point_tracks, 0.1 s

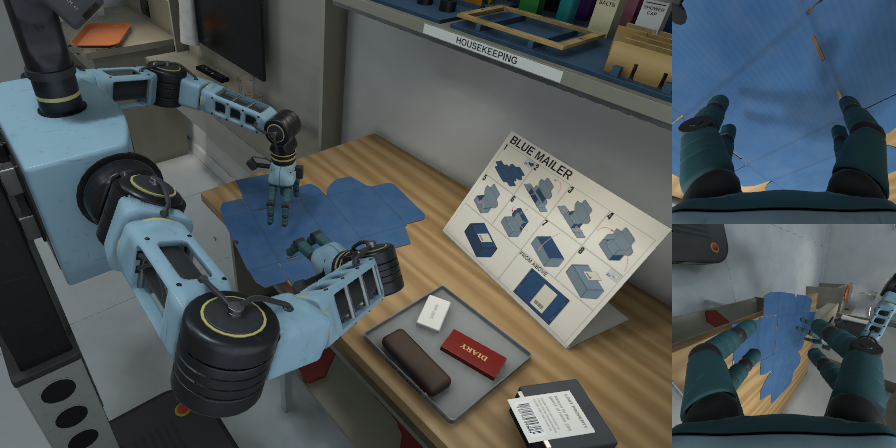R -54 79 912, -53 5 85, -32 -94 -14, 55, tips 19 -36 131, 19 36 131, -19 36 131, -19 -36 131. L -134 -47 1267, -5 79 61, 16 -59 79, 112, tips 19 66 131, 19 -65 131, -19 -65 131, -19 66 131. Base. Camera 1642, 4 -79 -61
0: (340.4, 267.4, 0.810)
1: (312.4, 284.2, 0.917)
2: (299.1, 246.5, 0.906)
3: (0.019, -0.036, 0.131)
4: (0.019, 0.036, 0.131)
5: (-0.019, 0.036, 0.131)
6: (-0.019, -0.036, 0.131)
10: (282.4, 164.4, 1.194)
11: (288.8, 190.9, 1.319)
12: (276.5, 219.8, 1.215)
13: (0.019, 0.066, 0.131)
14: (0.019, -0.065, 0.131)
15: (-0.019, -0.065, 0.131)
16: (-0.019, 0.066, 0.131)
base: (0.000, 0.000, 0.000)

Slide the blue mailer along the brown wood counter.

0: (340.3, 267.5, 0.810)
1: (312.2, 284.2, 0.917)
2: (299.0, 246.6, 0.906)
4: (0.019, 0.035, 0.131)
5: (-0.019, 0.035, 0.131)
6: (-0.019, -0.035, 0.131)
10: (282.8, 164.4, 1.195)
11: (289.8, 190.8, 1.320)
12: (277.0, 219.7, 1.217)
16: (-0.019, 0.065, 0.131)
